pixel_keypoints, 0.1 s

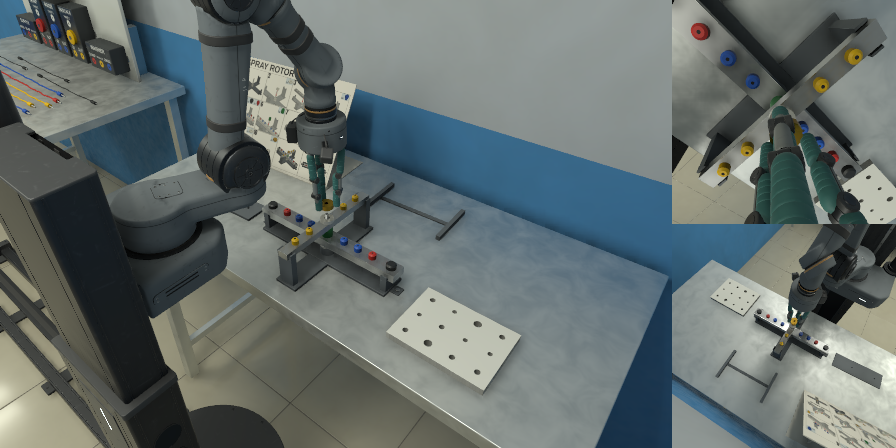R -22 -54 1095, 4 80 60, 64 -48 60, 31. Base. Camera 777, -1 -79 -61

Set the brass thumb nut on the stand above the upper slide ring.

R486395502483472505495460498 B500500500
